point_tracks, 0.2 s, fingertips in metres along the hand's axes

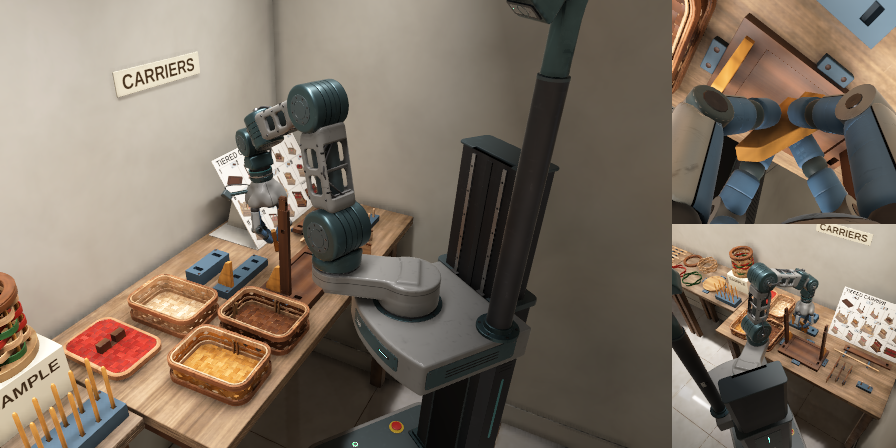R -165 30 1367, 14 90 40, 58 -41 71, 16, tips 0 -17 156, 17 0 156, 0 18 157, -19 0 156. Base. Camera 1646, 2 -87 -49
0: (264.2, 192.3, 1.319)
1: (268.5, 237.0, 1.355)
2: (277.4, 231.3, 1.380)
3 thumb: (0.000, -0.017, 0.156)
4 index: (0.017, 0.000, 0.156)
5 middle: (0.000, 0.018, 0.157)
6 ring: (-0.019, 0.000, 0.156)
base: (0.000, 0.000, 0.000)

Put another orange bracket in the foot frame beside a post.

0: (280.5, 190.0, 1.312)
1: (282.6, 233.2, 1.358)
2: (289.3, 230.6, 1.369)
3 thumb: (0.000, -0.004, 0.150)
4 index: (-0.003, 0.000, 0.145)
5 middle: (0.000, -0.003, 0.145)
6 ring: (0.000, 0.000, 0.145)
